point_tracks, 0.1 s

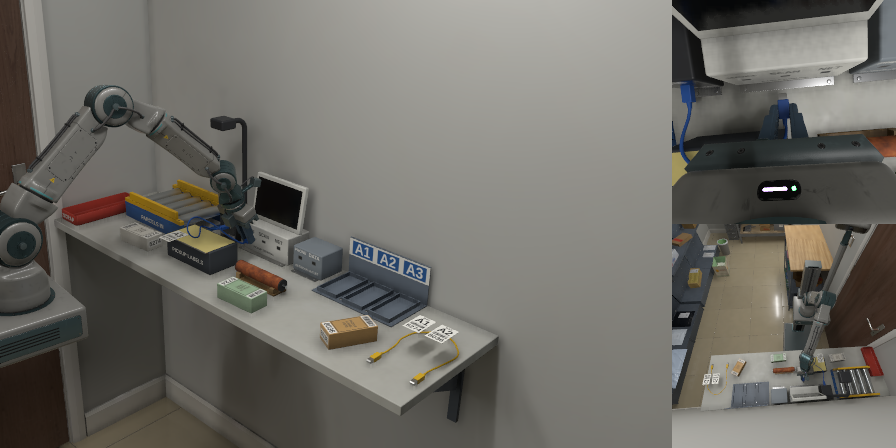R -252 40 2088, 22 75 63, 75 28 -60, 15. Base. Camera 913, 5 -92 -38
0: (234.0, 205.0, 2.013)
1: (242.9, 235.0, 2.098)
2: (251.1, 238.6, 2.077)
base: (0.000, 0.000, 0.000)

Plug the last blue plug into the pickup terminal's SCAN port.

0: (236.7, 209.6, 2.020)
1: (247.3, 240.0, 2.102)
2: (252.0, 242.1, 2.090)
